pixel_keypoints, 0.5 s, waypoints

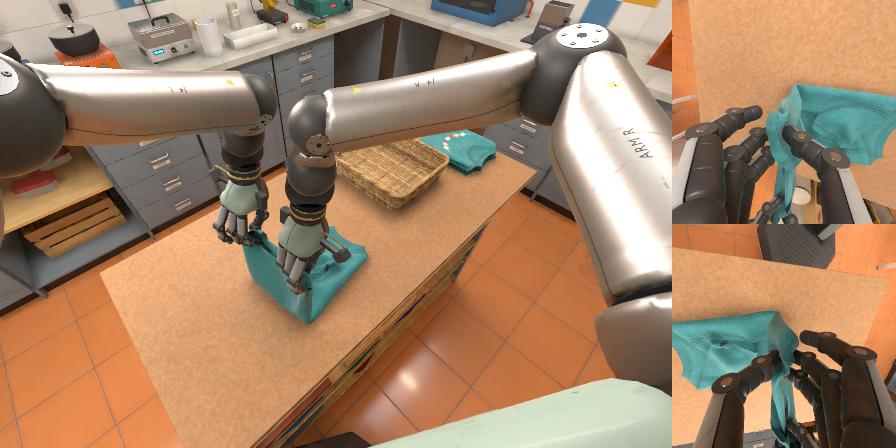R -66 96 612, -13 75 64, -61 45 -65, 3, tips 0 -11 144, 23 26 145, 0 10 148, -23 1 146. L -188 24 674, -12 76 64, 61 -45 65, 2, tips 0 6 144, 23 -33 146, 0 -13 149, -23 1 145. Base. Camera 721, 0 -65 -76

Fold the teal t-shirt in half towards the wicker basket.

R467505497466570494461577500t500515493i500501500m500486494r500491496 L408449498414515495408520501t500484492i500500500m500517494r500506497 B501498499
